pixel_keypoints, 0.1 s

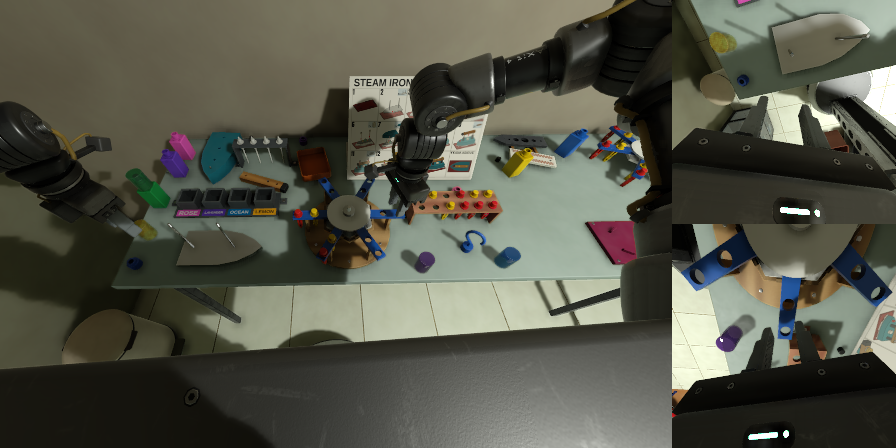R 156 -45 630, -1 54 84, -33 -80 51, 30. L -423 2 488, 0 54 84, 91 36 -22, 44. Base. Camera 1446, 0 -54 -84

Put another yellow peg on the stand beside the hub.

R594407545583469538576446538 L233440500 B500500500
